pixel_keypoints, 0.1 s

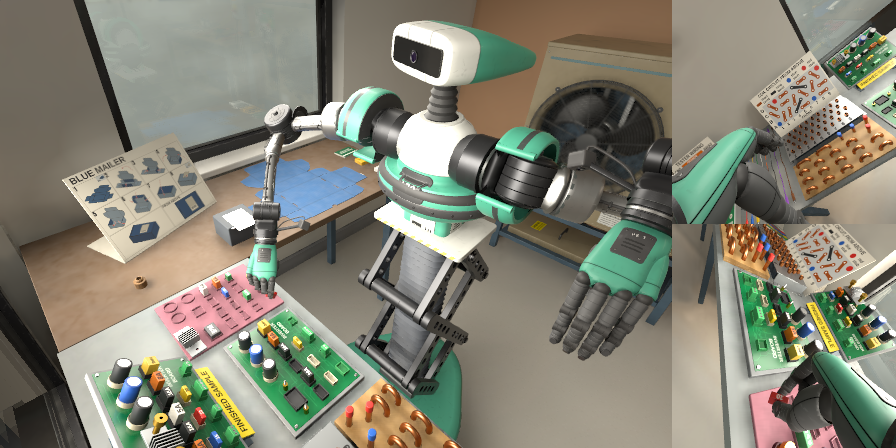R -178 186 1033, -5 81 58, 1 58 -81, 0, tips 15 37 125, 16 57 126, 6 45 65, -10 42 57, -22 41 52. L 327 121 510, -1 82 58, 73 -39 56, 96, tips 15 12 123, 21 -106 124, 4 -106 125, -13 -107 122, -28 -104 102. Base. Camera 783, 0 -82 -57

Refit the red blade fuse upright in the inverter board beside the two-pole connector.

R424551502435597500434605500t501508498i501492498m500499500r500500501l500500500 L778528500 B500500500
